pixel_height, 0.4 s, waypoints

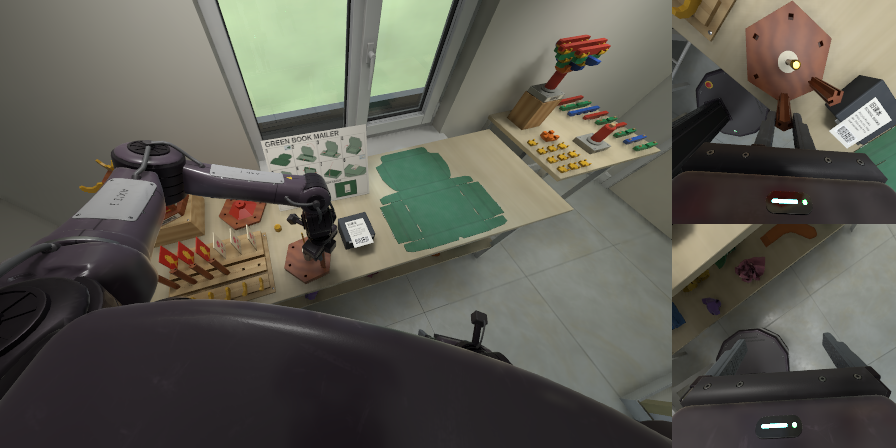R 292 681 47, 7 94 33, 97 0 -22, 110. L -45 671 297, 0 100 1, 55 -1 83, 24. Base. Camera 821, 0 85 52, 100 0 0

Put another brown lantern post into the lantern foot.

R443339139 L322254140500500500476 B500500500
